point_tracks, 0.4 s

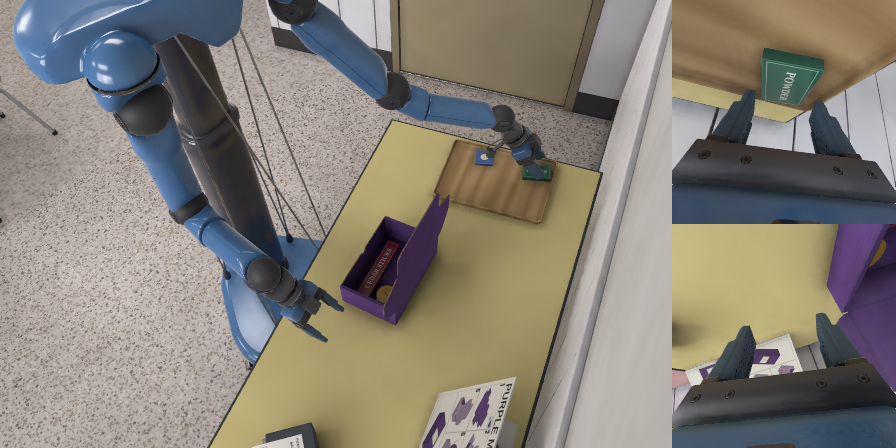R -16 236 1428, 64 56 52, 47 -82 31, 72. L 600 -173 1754, 66 52 54, 19 -81 55, 65. Base. Camera 2189, -11 -58 -81
0: (294.5, 296.4, 1.366)
1: (319.0, 338.4, 1.414)
2: (337.3, 304.8, 1.443)
10: (518.4, 139.9, 1.688)
11: (538.4, 153.4, 1.777)
12: (538.4, 175.3, 1.730)
base: (0.000, 0.000, 0.000)

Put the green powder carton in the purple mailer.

0: (294.5, 296.5, 1.366)
1: (318.9, 338.5, 1.414)
2: (337.3, 304.8, 1.443)
10: (517.5, 144.4, 1.704)
11: (537.4, 157.5, 1.793)
12: (537.4, 179.3, 1.746)
